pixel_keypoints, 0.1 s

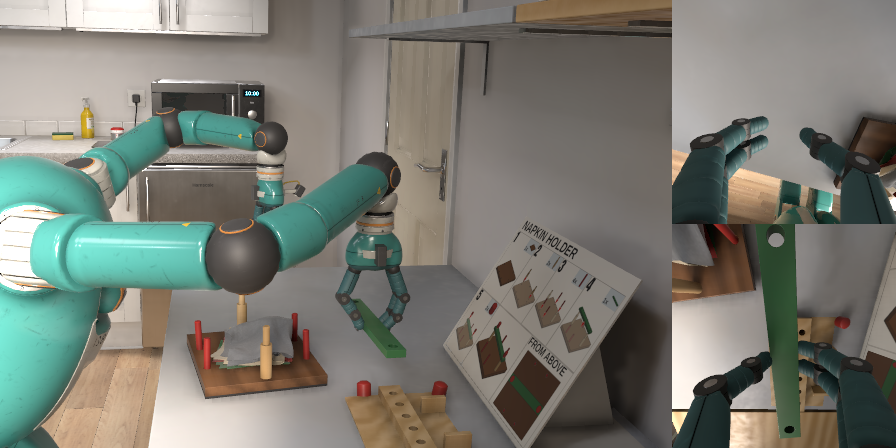R 57 154 1212, -2 98 21, 97 -3 23, 24, tips 0 -20 145, 12 21 146, -12 21 146. L -148 44 1680, -4 97 22, 44 21 -87, 34, tips 0 26 146, 12 -25 147, -12 -25 146. Base. Camera 559, 3 -98 -22

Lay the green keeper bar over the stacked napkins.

R520525517509633518527632516t500519493i500485495m500487496 L434449500438533498428524502t500500500i500500500m500500500
